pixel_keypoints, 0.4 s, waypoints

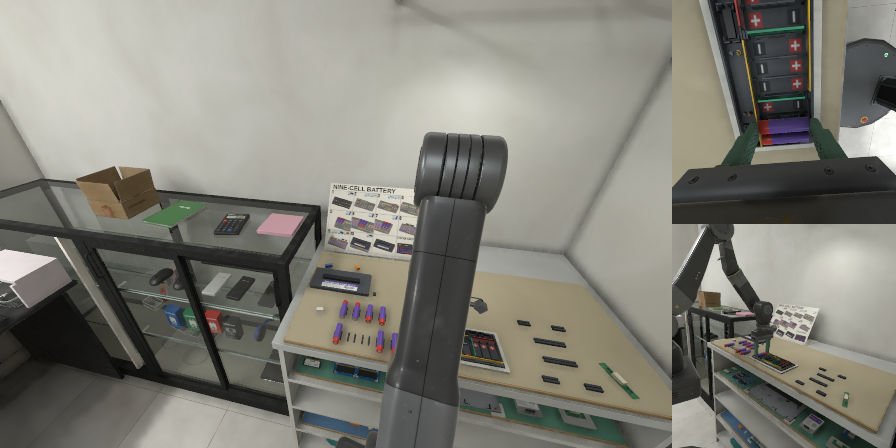R 279 317 757, 0 87 50, -21 48 -85, 64. Base. Camera 1552, 0 -87 -50

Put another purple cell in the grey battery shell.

R605621500595645509598689493 B500500500
